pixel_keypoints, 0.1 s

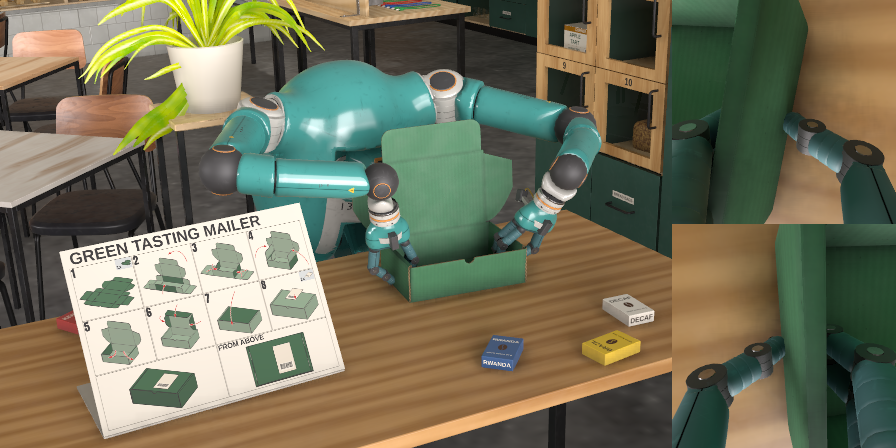R 117 109 2052, 14 81 57, 94 -29 18, 3, tips 0 -6 144, 12 15 146, -12 14 145. L 364 73 2115, -42 75 51, 86 15 48, 7, tips 0 7 144, 12 -16 145, -12 -19 142. Base. Camera 1608, -5 -94 -34

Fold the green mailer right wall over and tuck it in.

R549512501552584502559580501t500518491i500484494m500482492 L694482499674549499666548501t500474484i500514494m500507500 B500500500
